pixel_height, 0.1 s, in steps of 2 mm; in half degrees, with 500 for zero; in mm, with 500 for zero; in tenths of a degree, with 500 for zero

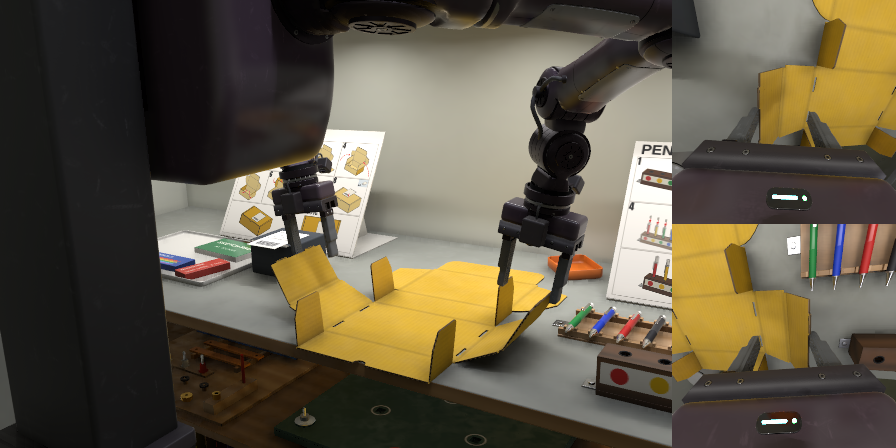R 270 358 981, -15 98 11, 80 18 -57, 70. L -55 358 1210, 15 98 -10, 80 -18 -57, 70. Base. Camera 1264, -1 25 97, 100 5 0

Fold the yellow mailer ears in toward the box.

R536274463497497497500 L313237463501500502500 B500500500
